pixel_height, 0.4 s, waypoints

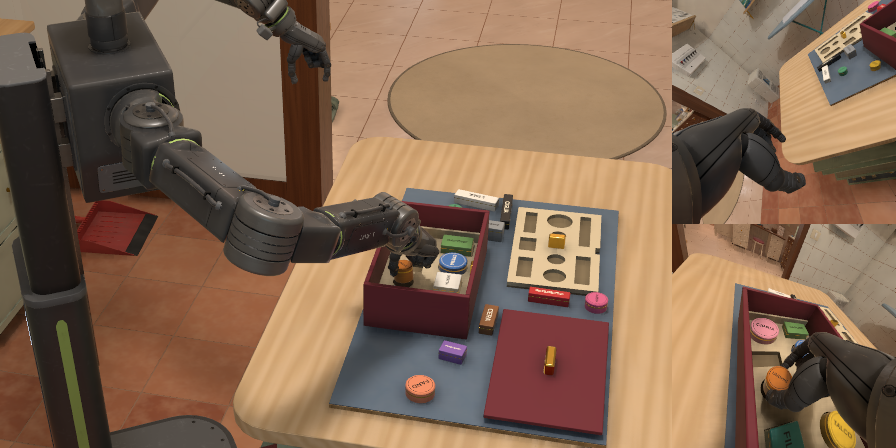R 100 1115 1585, -20 96 21, 76 2 65, 18, tips 13 17 104, 13 59 105, 6 38 52, -9 35 47, -18 35 43. L -68 969 2039, 0 100 0, -99 0 -12, 32, tips 13 -8 104, 12 -70 106, 5 -37 62, -9 -34 55, -18 -33 50. Base. Camera 1180, -1 54 84, 100 2 0

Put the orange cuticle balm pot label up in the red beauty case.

R403268057500500500485t501513497i502488497m500499501r501499500l501499500 L309076212501501499501t500501500i500500500m500500500r500500499l500500500 B500500500
